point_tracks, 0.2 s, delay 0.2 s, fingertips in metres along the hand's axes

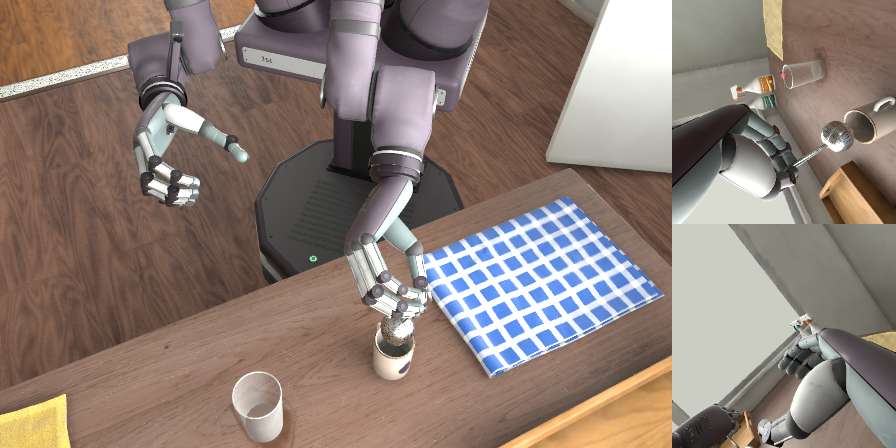R -152 -70 744, 78 57 -27, -58 49 -65, 71, tips 14 -1 140, 21 84 141, 4 85 140, -12 85 136, -27 88 120. L 92 96 710, 47 88 -3, 87 -45 21, 0, tips 16 -35 139, 20 -48 140, 4 -47 140, -12 -46 136, -27 -44 120. Camera 807, 0 -63 -78
0: (146.9, 117.4, 0.776)
1: (238.6, 152.0, 0.774)
2: (186.7, 183.6, 0.715)
3 thumb: (0.014, -0.001, 0.140)
4 index: (0.021, 0.084, 0.141)
5 middle: (0.004, 0.085, 0.140)
6 ring: (-0.012, 0.085, 0.136)
7 little: (-0.027, 0.088, 0.120)
10: (364.4, 214.7, 0.713)
11: (418.9, 299.5, 0.712)
12: (404.8, 307.5, 0.708)
13 thumb: (0.016, -0.035, 0.139)
14 index: (0.020, -0.048, 0.140)
15 middle: (0.004, -0.047, 0.140)
16 ring: (-0.012, -0.046, 0.136)
17 little: (-0.027, -0.044, 0.120)

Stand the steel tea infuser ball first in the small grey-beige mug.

0: (147.1, 117.4, 0.776)
1: (238.9, 152.0, 0.774)
2: (186.8, 183.7, 0.715)
3 thumb: (0.015, -0.001, 0.140)
10: (364.7, 218.0, 0.721)
11: (418.6, 301.9, 0.719)
12: (404.6, 309.9, 0.715)
13 thumb: (0.016, -0.054, 0.133)
14 index: (0.020, -0.039, 0.136)
15 middle: (0.004, -0.042, 0.138)
16 ring: (-0.012, -0.045, 0.136)
